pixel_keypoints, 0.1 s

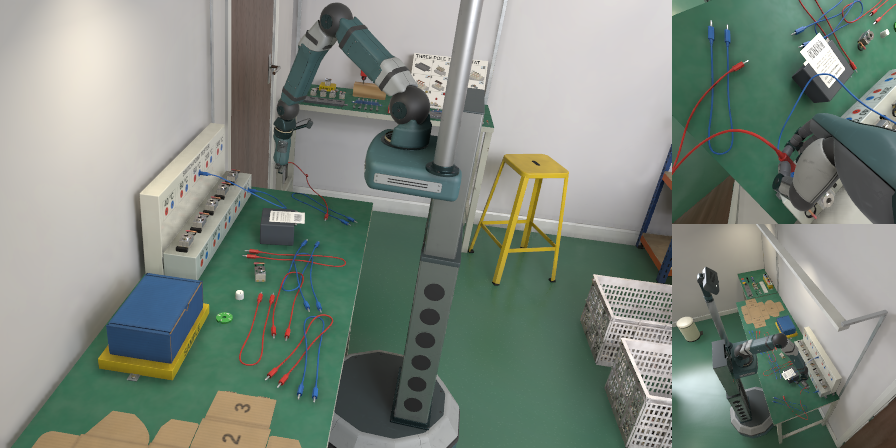R -198 -213 2207, -18 29 94, -14 94 -32, 0, tips 15 38 104, 19 57 107, 7 45 63. Base. Camera 1824, 8 -88 -47

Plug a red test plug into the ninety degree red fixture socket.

R439415505435430504434437504t505523484i505477482m500500499 B500500500
